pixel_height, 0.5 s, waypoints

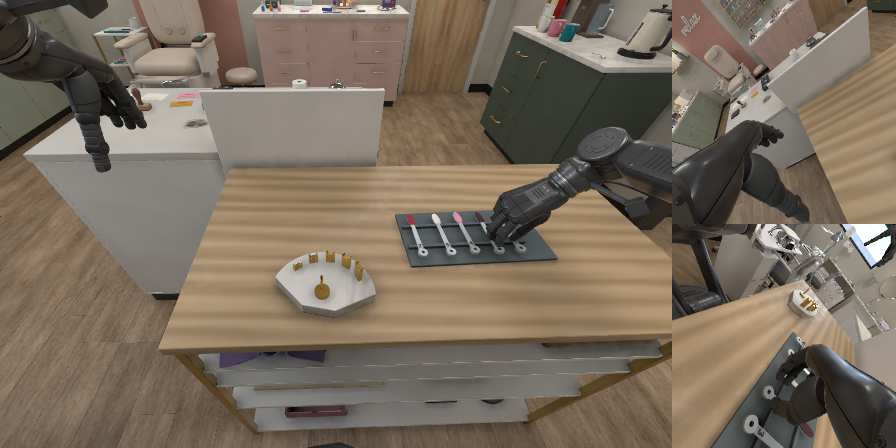R 373 457 422, -2 100 10, -98 0 -21, 24, tips 15 27 124, 24 66 125, 6 66 125, -10 40 66, -21 39 59. L -298 198 366, 0 100 0, 13 0 -99, 96, tips 15 12 123, 21 -106 124, 4 -106 125, -13 -107 122, -28 -104 102. Camera 517, 0 70 71, 100 -1 0

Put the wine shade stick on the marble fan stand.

R504239054500500500502t500499501i500501500m500500500r500500500l500500500 L120138320500500500500
